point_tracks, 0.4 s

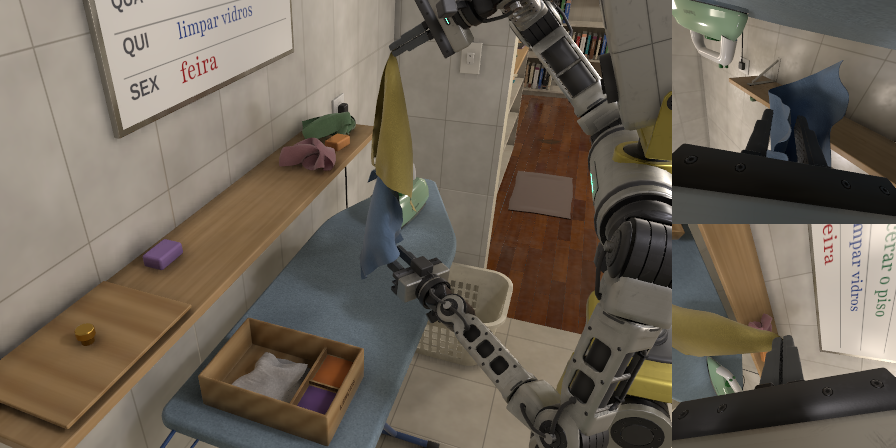R 112 -318 996, -76 30 58, -52 -82 -26, 1. L 126 66 1204, -49 -50 71, -87 26 -42, 28. Base. Camera 1653, -2 -87 -50
0: (456.2, 11.8, 0.926)
1: (400.0, 51.7, 0.999)
2: (394.3, 41.1, 0.993)
10: (426.4, 285.4, 1.119)
11: (383.6, 256.4, 1.194)
12: (401.9, 250.1, 1.214)
base: (0.000, 0.000, 0.000)

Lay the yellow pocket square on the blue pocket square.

0: (456.2, 11.7, 0.926)
1: (399.9, 51.4, 0.998)
2: (394.4, 41.4, 0.993)
10: (426.3, 285.6, 1.119)
11: (384.5, 256.2, 1.195)
12: (400.9, 250.6, 1.213)
